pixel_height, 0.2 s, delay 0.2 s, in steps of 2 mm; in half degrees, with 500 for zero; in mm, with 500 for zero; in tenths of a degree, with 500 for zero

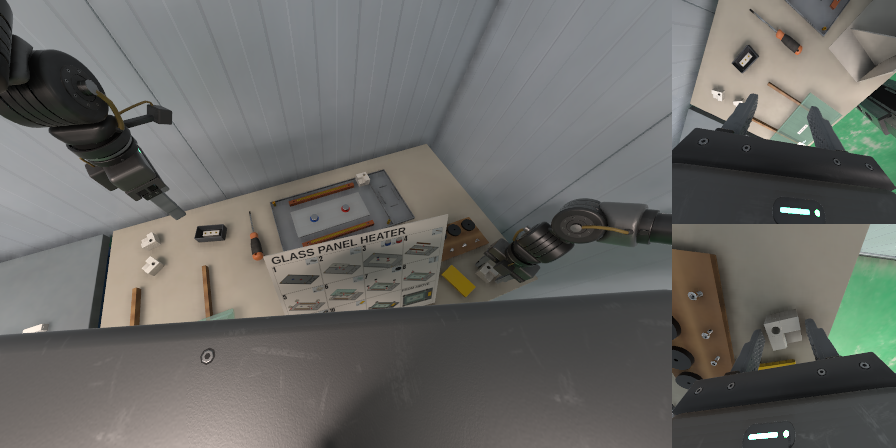R 473 672 215, 0 100 0, 64 0 -77, 58. L -324 353 255, 0 100 0, 67 0 -74, 70. Base. Camera 1550, 0 87 49, 100 0 0

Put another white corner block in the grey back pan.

R488271437500499500460 L167199599 B500500500
